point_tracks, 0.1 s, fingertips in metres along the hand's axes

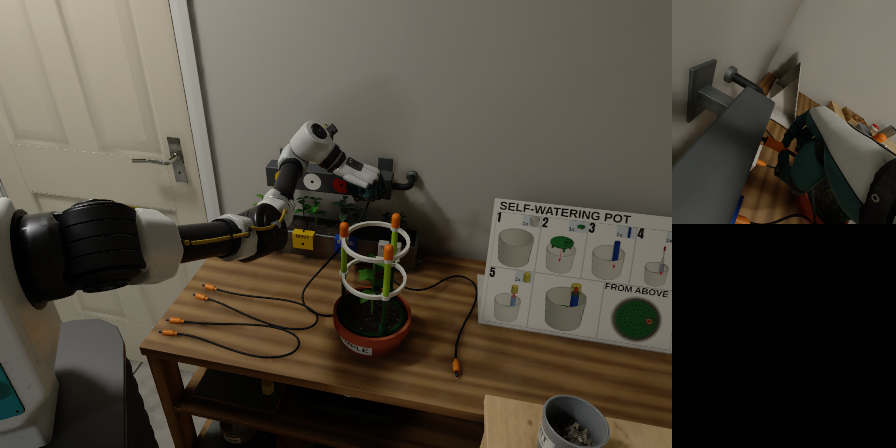R 89 -55 1198, 24 79 57, 94 -4 -35, 0, tips 17 36 106, 19 54 108, 6 46 63, -10 43 56, -22 42 51. Base. Camera 823, 0 -84 -54
0: (360.3, 160.1, 1.130)
1: (366.6, 201.3, 1.202)
2: (374.2, 200.9, 1.195)
3 thumb: (0.017, 0.036, 0.106)
4 index: (0.019, 0.054, 0.108)
5 middle: (0.006, 0.046, 0.063)
6 ring: (-0.010, 0.043, 0.056)
7 little: (-0.022, 0.042, 0.051)
base: (0.000, 0.000, 0.000)

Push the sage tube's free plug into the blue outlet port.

0: (360.0, 158.0, 1.131)
1: (366.2, 199.3, 1.203)
2: (373.8, 198.8, 1.196)
3 thumb: (0.019, 0.044, 0.102)
4 index: (0.020, 0.046, 0.104)
5 middle: (0.006, 0.045, 0.063)
6 ring: (-0.011, 0.042, 0.057)
7 little: (-0.021, 0.041, 0.052)
